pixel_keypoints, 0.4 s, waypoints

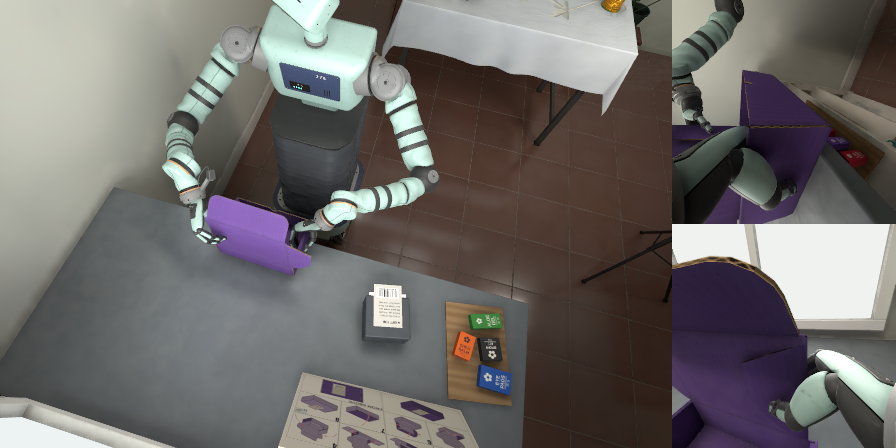R -299 32 992, 68 53 50, -33 84 -44, 2, tips 12 30 103, 17 44 104, 2 45 104. L -104 71 1117, -19 85 49, 97 23 -3, 3, tips 7 -28 102, 16 -43 102, 1 -45 104. Base. Camera 1863, 6 -44 -90

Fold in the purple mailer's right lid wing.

R349481498390512499389518502t501521491i499484491m502491495 L471475507467527507463526506t510466482i500516491m503511494 B500500500
